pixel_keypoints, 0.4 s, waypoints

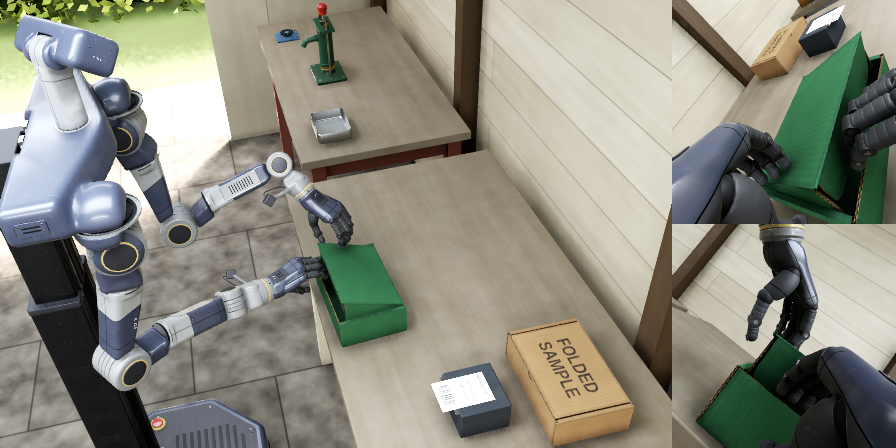R -59 140 1826, 65 27 71, 53 -83 -17, 45, tips 15 16 124, 21 77 125, 4 76 125, -12 76 122, -27 79 109. L -12 44 1856, 21 81 54, -83 -15 54, 46, tips 15 -17 124, 21 -79 126, 4 -77 125, -12 -77 122, -27 -80 109. Base. Camera 1314, -8 -78 -62

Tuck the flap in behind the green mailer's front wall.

R436566469465599467477571470t500504500i500499500m499500500r499496500l500494500 L484480501482532501501539506t500500500i500509499m500500500r500500500l500500500
